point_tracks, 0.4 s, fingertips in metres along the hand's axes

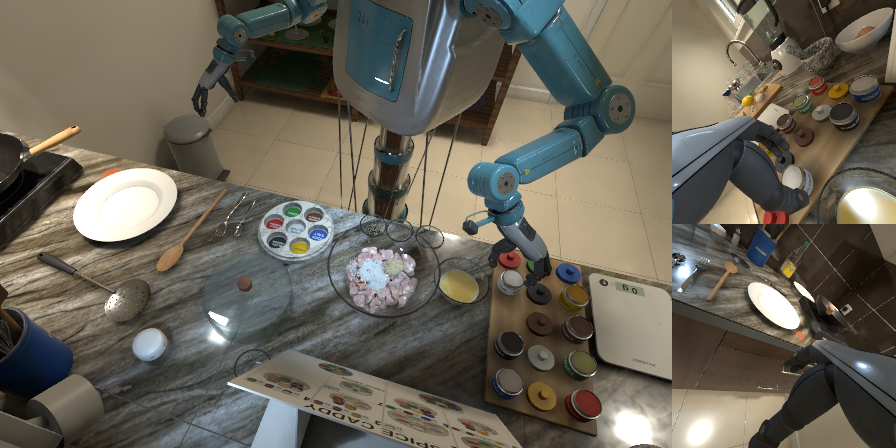R -367 -371 1196, 1 63 78, -79 48 -38, 96, tips 15 -12 123, 21 106 124, 4 106 125. L 373 99 810, 1 66 75, -85 -39 35, 60, tips 15 -9 124, 24 -84 125, 6 -84 125. Base. Camera 796, -1 -63 -78
0: (207.7, 68.5, 1.102)
1: (234.3, 98.1, 1.218)
2: (200.7, 111.5, 1.173)
3 thumb: (0.015, -0.012, 0.123)
4 index: (0.021, 0.106, 0.124)
5 middle: (0.004, 0.106, 0.125)
10: (532.3, 233.7, 0.719)
11: (492.0, 261.8, 0.824)
12: (530.0, 278.2, 0.796)
13 thumb: (0.015, -0.009, 0.124)
14 index: (0.024, -0.084, 0.125)
15 middle: (0.006, -0.084, 0.125)
base: (0.000, 0.000, 0.000)

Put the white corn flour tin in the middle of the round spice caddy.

0: (207.7, 68.5, 1.102)
1: (234.4, 98.1, 1.218)
2: (200.8, 111.5, 1.173)
10: (540.5, 237.7, 0.737)
11: (499.0, 264.7, 0.841)
12: (537.2, 277.6, 0.819)
